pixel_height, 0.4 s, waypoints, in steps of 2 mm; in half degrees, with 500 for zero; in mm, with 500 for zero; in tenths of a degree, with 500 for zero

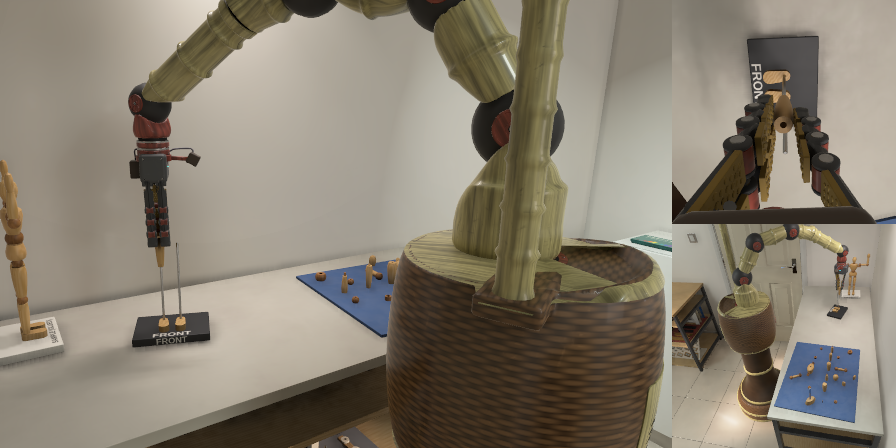R -372 293 1046, 1 100 0, -27 0 96, 17. Base. Camera 1341, 1 24 97, 100 -3 0

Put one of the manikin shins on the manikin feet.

R160275479500500501483 B500500500
